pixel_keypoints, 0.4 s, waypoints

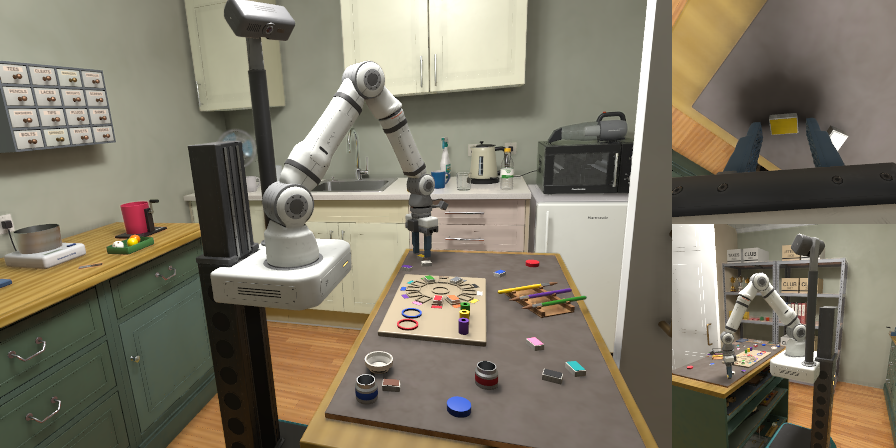R 283 91 1417, 6 97 24, 48 18 -86, 46. Base. Camera 486, -7 -97 -24

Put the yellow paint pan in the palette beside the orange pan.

R584491502
